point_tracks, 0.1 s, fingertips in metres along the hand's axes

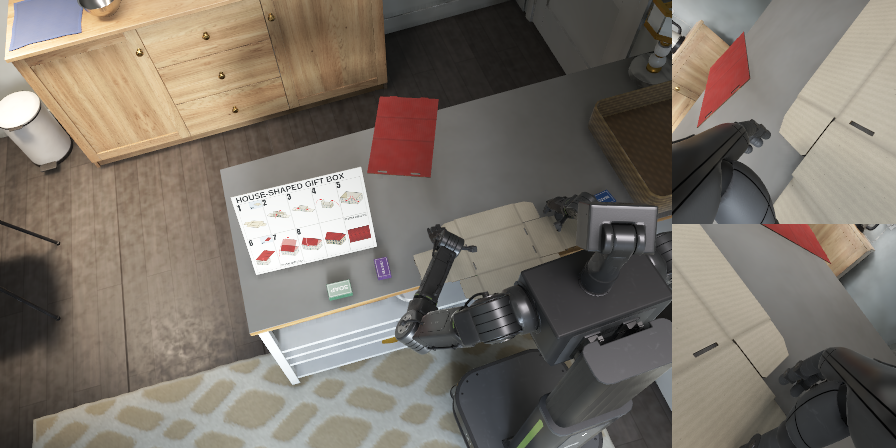R 714 -16 1932, 22 55 81, -39 -71 59, 65, tips 23 3 107, 20 81 107, 2 80 107, -13 82 104, -25 80 90. L 347 85 1923, 6 59 80, 6 80 -60, 81, tips 13 31 89, 17 -110 90, 3 -111 91, -11 -111 88, -26 -105 71. Base. Camera 2518, -12 -50 -86
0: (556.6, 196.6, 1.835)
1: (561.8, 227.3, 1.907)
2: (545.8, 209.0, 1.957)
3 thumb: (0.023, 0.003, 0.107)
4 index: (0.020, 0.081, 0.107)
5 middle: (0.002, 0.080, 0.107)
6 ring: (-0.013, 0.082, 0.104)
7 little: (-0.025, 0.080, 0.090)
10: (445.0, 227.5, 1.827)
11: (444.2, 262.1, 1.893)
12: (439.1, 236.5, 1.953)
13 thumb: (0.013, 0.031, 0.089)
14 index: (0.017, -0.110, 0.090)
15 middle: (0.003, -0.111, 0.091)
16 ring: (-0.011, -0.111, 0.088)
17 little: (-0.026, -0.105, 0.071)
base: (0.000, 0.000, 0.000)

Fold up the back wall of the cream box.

0: (556.6, 196.6, 1.835)
1: (560.1, 225.4, 1.912)
2: (547.5, 210.9, 1.952)
3 thumb: (0.028, 0.017, 0.107)
4 index: (0.020, 0.075, 0.108)
5 middle: (0.002, 0.074, 0.107)
6 ring: (-0.014, 0.076, 0.105)
7 little: (-0.026, 0.075, 0.092)
10: (445.0, 227.4, 1.827)
11: (444.2, 262.1, 1.893)
12: (439.0, 236.5, 1.953)
13 thumb: (0.013, 0.031, 0.088)
16 ring: (-0.011, -0.111, 0.087)
17 little: (-0.026, -0.105, 0.070)
